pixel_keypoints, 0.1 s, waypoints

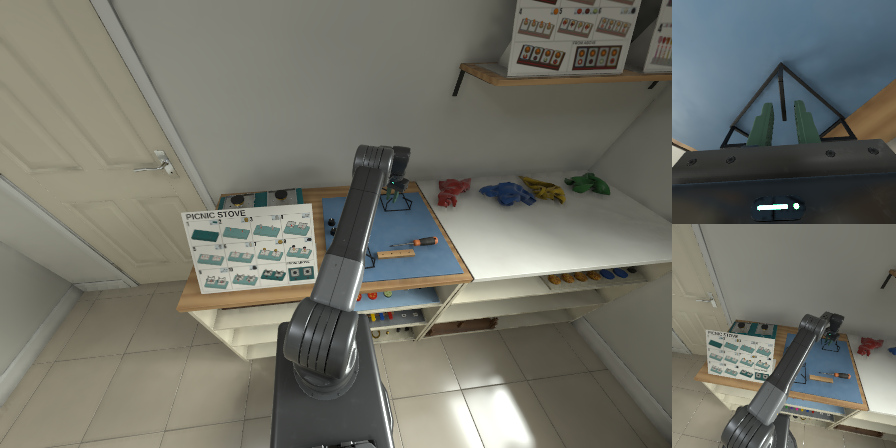R 267 -123 1082, 1 69 72, -77 -46 45, 24. Base. Head -6 46. Camera 759, 0 -69 -72

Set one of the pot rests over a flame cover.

R559431503558464503550459503 B500500500 E498500
